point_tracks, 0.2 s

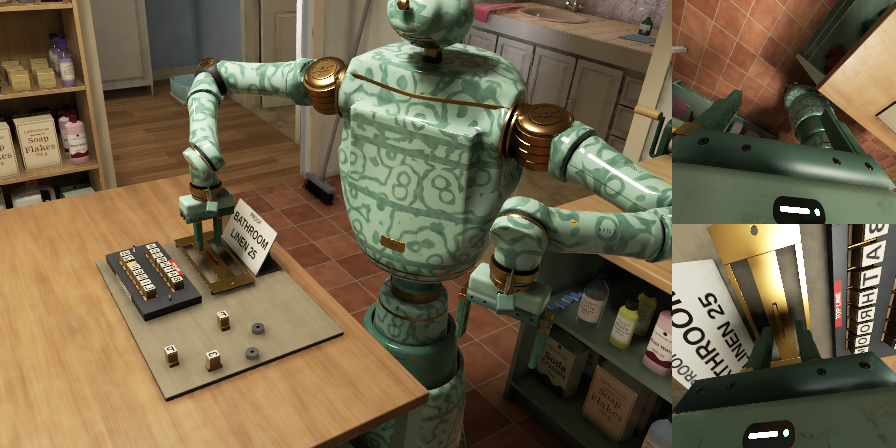R -293 42 1392, -6 87 49, -85 22 -49, 32. L 254 188 954, -4 87 49, -83 -31 47, 110. Base. Camera 799, 4 -87 -49
0: (205.3, 194.9, 1.333)
1: (218.3, 238.8, 1.405)
2: (197.0, 244.1, 1.380)
10: (510.0, 279.3, 0.895)
11: (457.9, 326.2, 0.984)
12: (536.5, 359.2, 0.923)
base: (0.000, 0.000, 0.000)

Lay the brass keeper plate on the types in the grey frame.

0: (205.4, 195.1, 1.334)
1: (218.5, 238.9, 1.406)
2: (197.2, 244.2, 1.381)
10: (509.9, 279.3, 0.895)
11: (457.8, 326.3, 0.984)
12: (536.4, 359.3, 0.923)
